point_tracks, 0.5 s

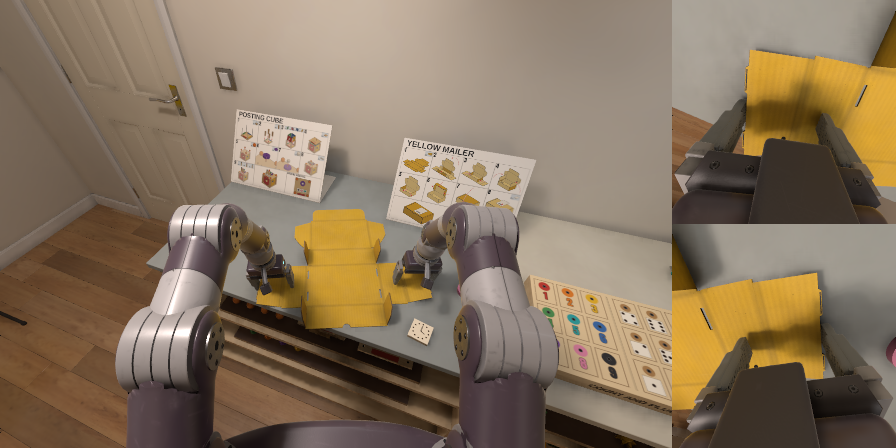R 233 168 906, -8 63 77, 100 2 8, 94. L -186 180 895, 6 63 77, 100 -8 -2, 94. Base. Camera 772, 0 -72 -69
0: (423.3, 256.6, 0.814)
1: (393.0, 277.9, 0.902)
2: (429.4, 278.0, 0.911)
10: (263.6, 261.6, 0.803)
11: (292.3, 281.2, 0.894)
12: (254.9, 283.9, 0.897)
base: (0.000, 0.000, 0.000)

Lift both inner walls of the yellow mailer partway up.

0: (421.4, 251.0, 0.797)
1: (389.0, 272.9, 0.881)
2: (425.6, 273.9, 0.896)
10: (266.6, 255.9, 0.786)
11: (297.4, 276.1, 0.874)
12: (259.7, 279.5, 0.882)
